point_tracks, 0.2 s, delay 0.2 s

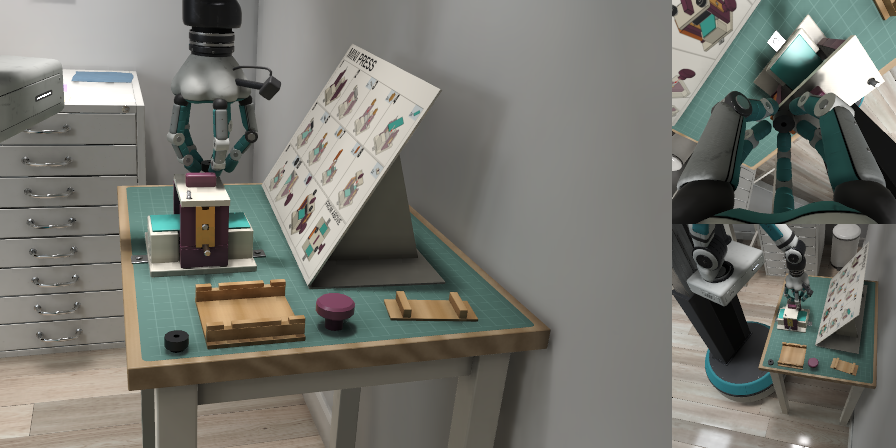R -176 -88 1005, -7 93 35, -99 -3 -12, 31, tips 0 -24 147, 23 -7 147, 14 19 146, -14 19 147, -23 -7 146. Base. Camera 411, 7 -93 -35
0: (210.5, 74.3, 0.963)
1: (228.1, 161.1, 1.008)
2: (191.1, 159.6, 1.002)
3: (0.000, -0.024, 0.147)
4: (0.023, -0.007, 0.147)
5: (0.014, 0.019, 0.146)
6: (-0.014, 0.019, 0.147)
7: (-0.023, -0.007, 0.146)
base: (0.000, 0.000, 0.000)

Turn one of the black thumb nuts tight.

0: (210.7, 74.9, 0.963)
1: (224.6, 161.8, 1.007)
2: (194.6, 160.1, 1.003)
3: (0.000, -0.019, 0.147)
4: (0.018, -0.005, 0.147)
5: (0.011, 0.015, 0.146)
6: (-0.011, 0.015, 0.147)
7: (-0.018, -0.006, 0.146)
